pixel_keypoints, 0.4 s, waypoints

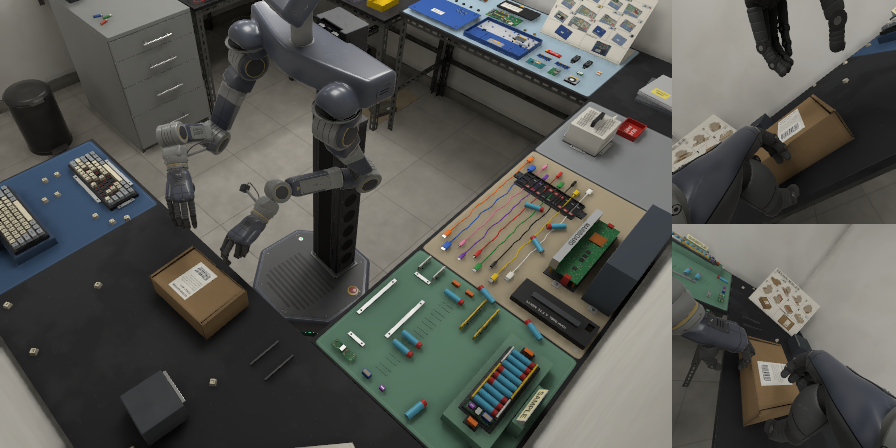R -414 -21 1484, 3 81 59, 23 57 -79, 62, tips 15 9 124, 21 85 125, 4 86 125, -13 86 122, -27 88 109. L -303 97 1533, -27 83 48, 57 -27 78, 36, tips 15 -22 124, 24 -72 125, 7 -75 126, -10 -40 66, -21 -39 60. Base. Camera 2075, 3 -66 -75

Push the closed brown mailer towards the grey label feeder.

R348434500356475502356501498t500500500i500500500m500500500r500500500l500499500 L413487455415532464399545459t500506501i500495500m500497500r500500499l500500499 B500500500
